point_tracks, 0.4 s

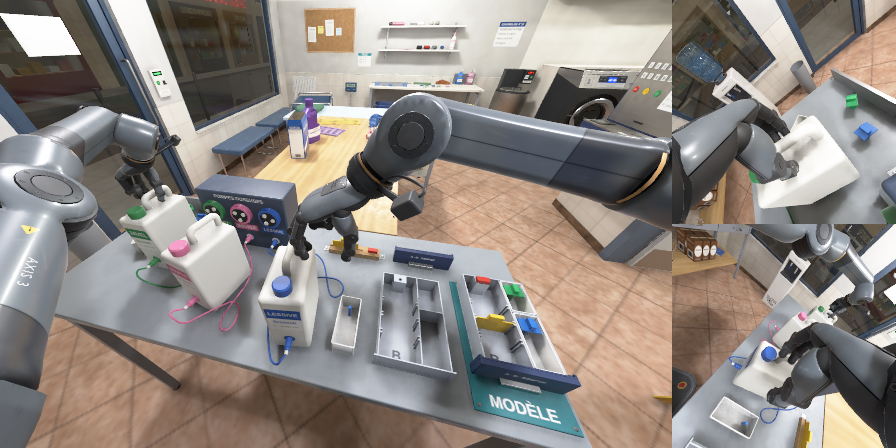R -18 45 374, 1 77 63, -98 -11 15, 52, tips 16 12 124, 27 80 125, 6 81 124, -13 40 67. L -558 -85 682, 0 77 64, 97 15 -19, 38, tips 16 -19 123, 26 -73 124, 6 -73 125, -13 -41 67. Base. Camera 1480, 0 -77 -63
0: (321.0, 187.4, 0.298)
1: (345.6, 253.0, 0.369)
2: (303.5, 247.5, 0.379)
3: (0.016, 0.012, 0.124)
4: (0.027, 0.080, 0.125)
5: (0.006, 0.081, 0.124)
6: (-0.013, 0.040, 0.067)
10: (128.4, 157.3, 0.606)
11: (159.5, 196.2, 0.677)
12: (144.0, 193.8, 0.687)
13: (0.016, -0.019, 0.123)
14: (0.026, -0.073, 0.124)
15: (0.006, -0.073, 0.125)
16: (-0.013, -0.041, 0.067)
base: (0.000, 0.000, 0.000)

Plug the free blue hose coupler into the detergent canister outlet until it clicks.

4: (0.026, 0.080, 0.125)
10: (128.4, 157.3, 0.606)
11: (158.0, 196.0, 0.678)
12: (145.5, 194.0, 0.686)
13: (0.016, -0.023, 0.123)
14: (0.026, -0.067, 0.124)
15: (0.006, -0.065, 0.125)
